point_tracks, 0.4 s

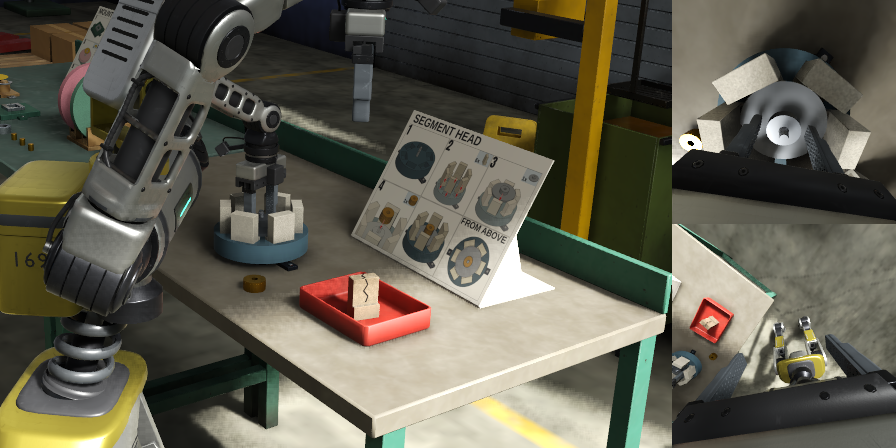R 34 -158 1371, -4 94 34, -5 34 -94, 110. L -152 -15 2162, -3 94 34, 53 -27 81, 60. Base. Camera 798, 4 -94 -34
0: (365.8, 5.8, 1.331)
1: (362.6, 89.0, 1.432)
2: (359.8, 112.0, 1.310)
10: (260.3, 158.6, 2.121)
11: (271.2, 210.4, 2.194)
12: (248.1, 220.8, 2.129)
base: (0.000, 0.000, 0.000)

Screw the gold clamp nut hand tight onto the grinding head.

0: (365.8, 5.7, 1.331)
1: (362.6, 88.9, 1.432)
2: (359.8, 111.9, 1.310)
10: (260.3, 149.5, 2.114)
11: (271.2, 201.8, 2.187)
12: (248.0, 212.0, 2.122)
